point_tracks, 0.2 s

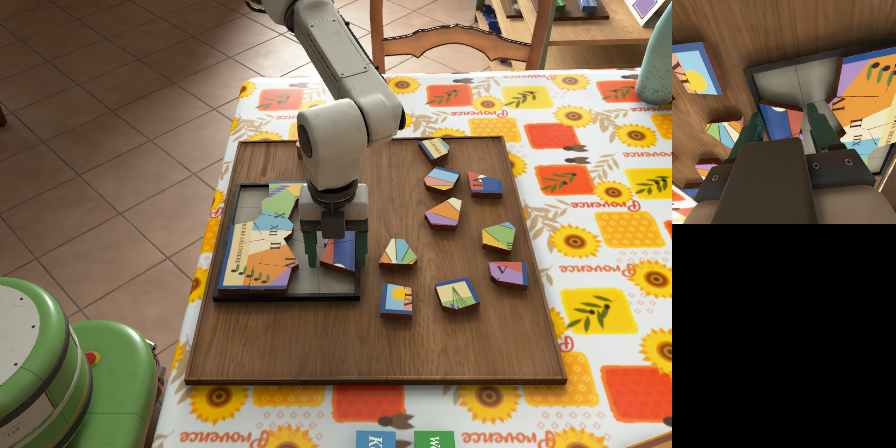R 2 48 1020, 5 73 68, -100 1 6, 63. Base. Camera 759, -4 -74 -68
0: (332.4, 194.1, 0.939)
1: (363.7, 254.6, 1.018)
2: (308.8, 254.9, 1.022)
base: (0.000, 0.000, 0.000)

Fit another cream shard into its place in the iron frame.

0: (333.3, 186.3, 0.930)
1: (364.9, 247.8, 1.009)
2: (309.5, 248.3, 1.013)
